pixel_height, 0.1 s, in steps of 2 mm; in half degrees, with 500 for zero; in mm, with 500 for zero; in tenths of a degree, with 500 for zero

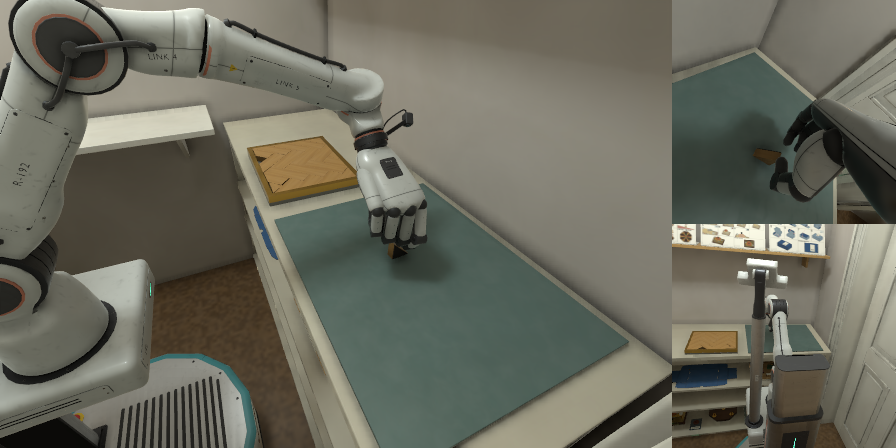R 121 426 500, 0 100 0, 45 1 -89, 13, tips 24 43 155, 25 91 156, 9 62 105, -14 57 94, -30 56 85. Base. Camera 1326, 0 61 79, 100 0 0

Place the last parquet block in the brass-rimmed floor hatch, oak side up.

R393239449500500500501t500499500i500500500m500500500r500500500l500500501 B500500500
